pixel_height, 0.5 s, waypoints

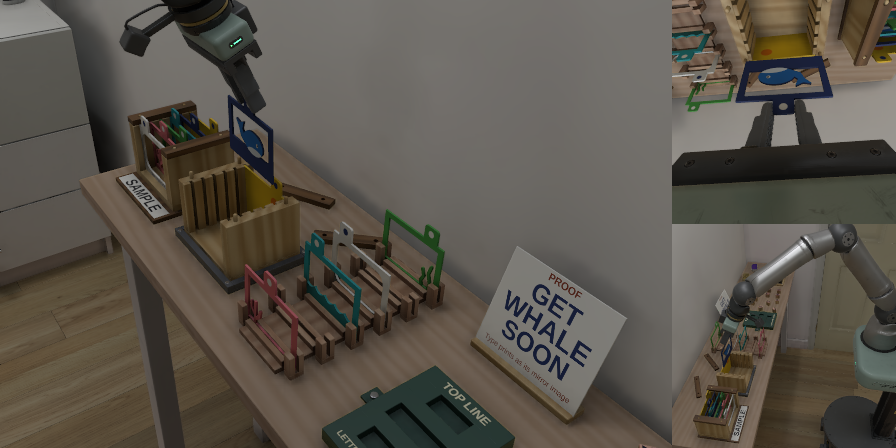R -102 381 831, 33 92 23, -58 0 82, 24. Camera 612, 1 57 82, 100 -2 0

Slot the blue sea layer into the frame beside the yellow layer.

R250136174498500498492
